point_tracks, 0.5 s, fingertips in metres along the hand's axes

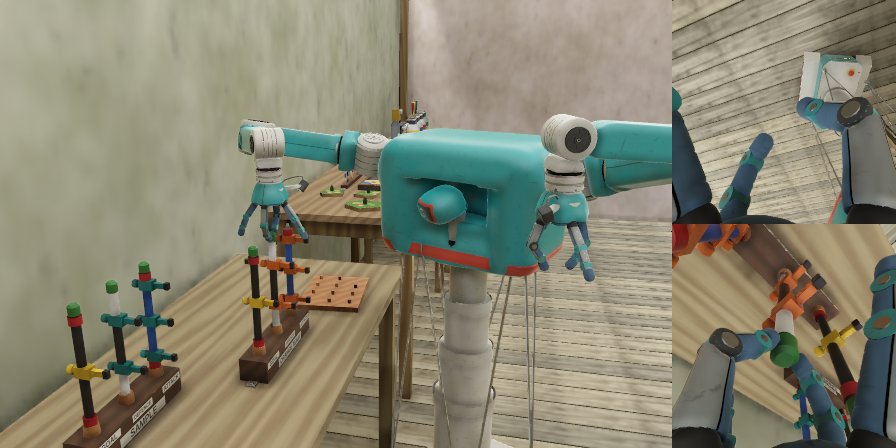R -152 24 1446, 1 96 28, -27 27 -92, 16, tips 0 -14 123, 82 0 120, 0 15 123, -76 0 122. L 375 66 1043, 2 96 28, -99 6 -15, 30, tips 0 22 123, 96 0 109, 0 -22 123, -96 0 108. Base. Camera 728, -2 -96 -28
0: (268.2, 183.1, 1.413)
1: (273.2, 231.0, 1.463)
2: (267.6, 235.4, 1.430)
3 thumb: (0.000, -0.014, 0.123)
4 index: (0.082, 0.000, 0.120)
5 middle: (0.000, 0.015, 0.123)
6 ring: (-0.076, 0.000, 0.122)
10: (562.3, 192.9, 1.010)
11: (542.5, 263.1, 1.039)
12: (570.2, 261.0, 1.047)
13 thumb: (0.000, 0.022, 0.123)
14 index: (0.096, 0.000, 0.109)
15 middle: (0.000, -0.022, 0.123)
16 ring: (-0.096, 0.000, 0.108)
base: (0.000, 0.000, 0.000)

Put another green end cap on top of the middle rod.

0: (267.6, 176.1, 1.408)
1: (273.3, 223.9, 1.462)
2: (266.4, 229.1, 1.421)
3 thumb: (0.000, -0.018, 0.123)
4 index: (0.081, 0.000, 0.120)
5 middle: (0.000, 0.020, 0.124)
10: (562.2, 192.9, 1.010)
11: (542.3, 263.1, 1.039)
12: (570.3, 261.0, 1.047)
14 index: (0.096, 0.000, 0.108)
